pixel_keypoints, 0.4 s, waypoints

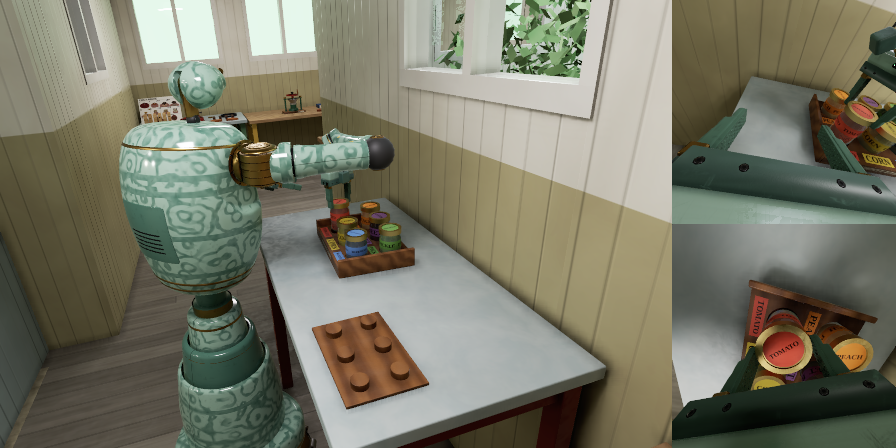R 11 -78 1494, 7 92 39, 74 -31 60, 70. L -153 -156 1628, 93 17 32, 24 36 -90, 100. Base. Camera 662, -6 -92 -40

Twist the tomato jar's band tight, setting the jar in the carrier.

R500428507495482509510472505 L428428500
